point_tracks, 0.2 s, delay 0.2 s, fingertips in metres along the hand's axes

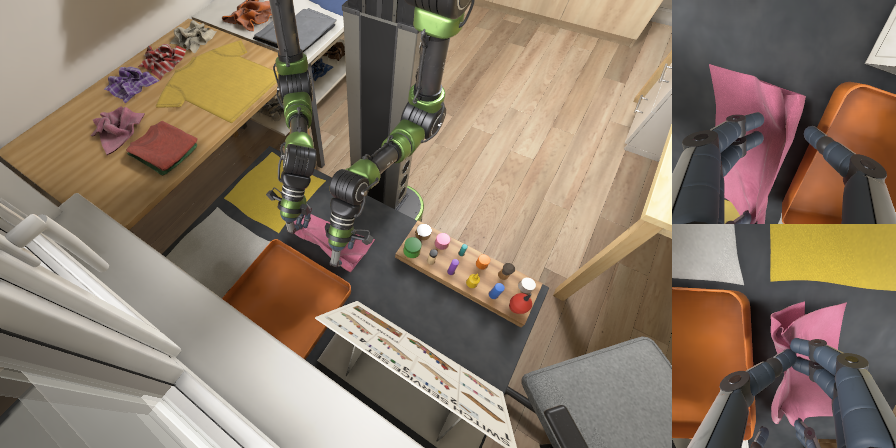R -109 10 1085, 6 52 85, 44 -78 44, 0, tips 0 5 141, 12 15 145, -12 15 146. L 20 83 1046, 6 52 85, -39 80 -46, 44, tips 0 31 145, 12 -30 147, -12 -30 147. Base. Camera 1000, -7 -52 -85
0: (291.6, 203.5, 0.983)
1: (296.6, 228.9, 1.081)
2: (299.9, 223.6, 1.090)
3 thumb: (0.000, 0.005, 0.141)
4 index: (0.012, 0.015, 0.145)
5 middle: (-0.012, 0.015, 0.146)
10: (339.7, 231.0, 0.943)
11: (337.6, 261.4, 1.031)
12: (346.0, 242.7, 1.060)
13 thumb: (0.000, 0.031, 0.145)
14 index: (0.012, -0.030, 0.147)
15 middle: (-0.012, -0.030, 0.147)
base: (0.000, 0.000, 0.000)

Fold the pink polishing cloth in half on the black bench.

3 thumb: (0.000, 0.017, 0.133)
4 index: (0.012, 0.003, 0.141)
5 middle: (-0.012, 0.002, 0.140)
10: (340.1, 233.6, 0.955)
11: (338.0, 263.4, 1.043)
12: (346.4, 244.8, 1.072)
14 index: (0.012, -0.029, 0.147)
15 middle: (-0.012, -0.030, 0.146)
